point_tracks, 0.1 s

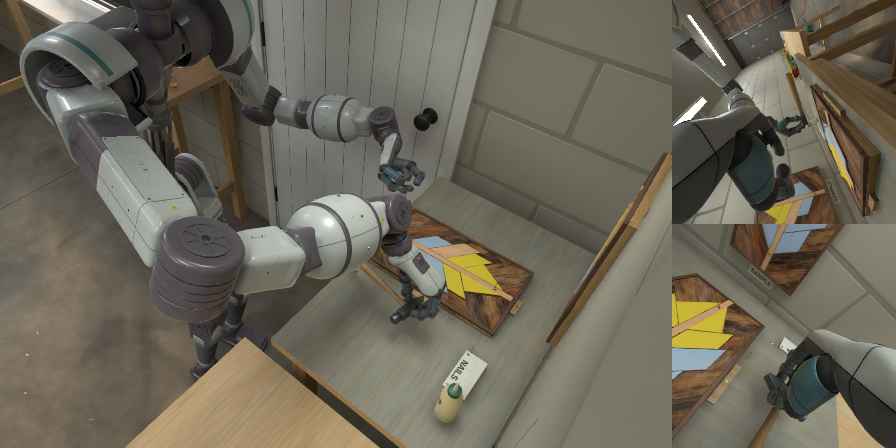R 179 186 1139, -12 72 69, 78 49 -38, 13, tips 33 38 153, 32 74 155, 8 70 153. L 220 -102 1346, 71 60 -37, 67 -41 62, 6, tips 24 -39 133, 26 -77 135, 9 -54 92. Base. Camera 1897, 3 -69 -73
0: (425.5, 270.0, 1.056)
1: (406.8, 300.0, 1.145)
2: (419.0, 308.1, 1.132)
3: (0.033, 0.038, 0.153)
4: (0.032, 0.074, 0.155)
5: (0.008, 0.070, 0.153)
10: (383.0, 161.0, 1.390)
11: (418.7, 183.7, 1.354)
12: (413.4, 187.2, 1.338)
13: (0.024, -0.039, 0.133)
14: (0.026, -0.077, 0.135)
15: (0.009, -0.054, 0.092)
base: (0.000, 0.000, 0.000)

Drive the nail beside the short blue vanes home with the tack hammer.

0: (426.3, 275.9, 1.067)
1: (408.5, 309.8, 1.146)
2: (416.0, 314.7, 1.138)
3: (0.033, 0.072, 0.140)
4: (0.031, 0.057, 0.148)
5: (0.008, 0.061, 0.148)
10: (383.0, 160.9, 1.389)
11: (418.7, 183.6, 1.354)
12: (413.3, 187.1, 1.337)
13: (0.025, -0.039, 0.133)
15: (0.009, -0.054, 0.093)
